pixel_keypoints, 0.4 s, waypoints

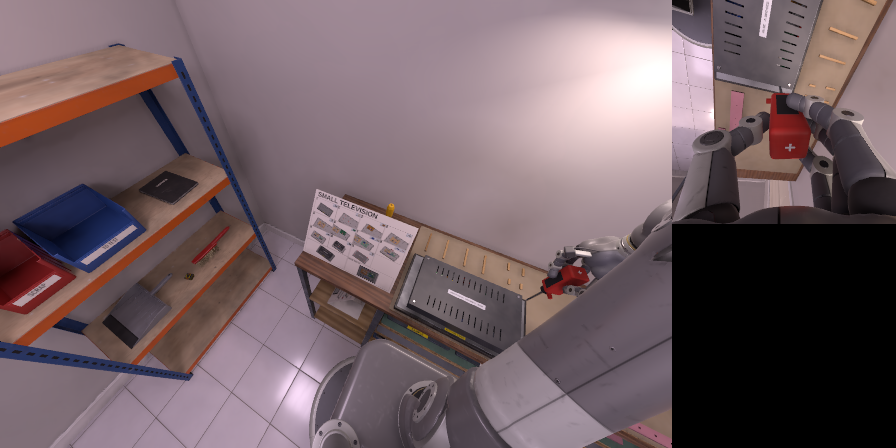R 653 156 630, 7 56 83, 29 -81 52, 35, tips 0 -28 174, 30 11 177, 0 31 178, -30 4 177. Base. Head 28 52. Camera 1743, 0 -62 -79

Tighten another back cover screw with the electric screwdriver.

R774602386731634409727611401t500524491i500496499m500470489r500498499 E499500
